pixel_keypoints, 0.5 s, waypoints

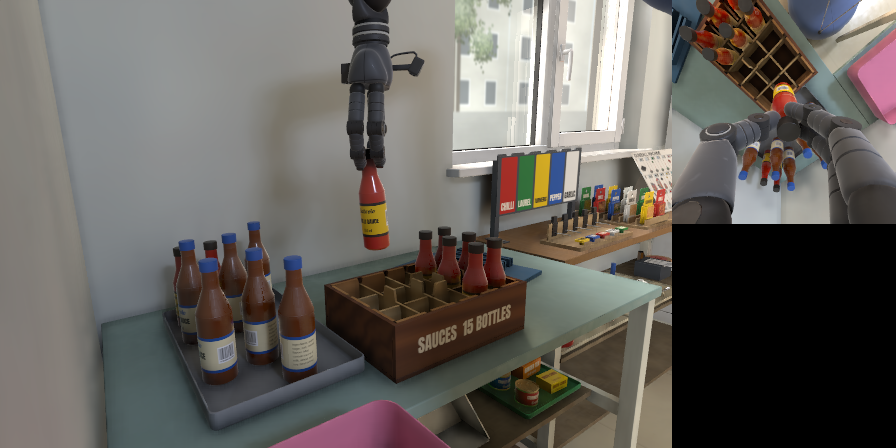R 61 -116 686, 3 98 20, -27 20 -94, 9, tips 0 -16 175, 15 9 175, -15 22 178. Base. Camera 387, -4 -98 -21

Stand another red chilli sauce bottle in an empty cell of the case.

R615318521613425513614425526t500520491i500497499m500473489 B500500500
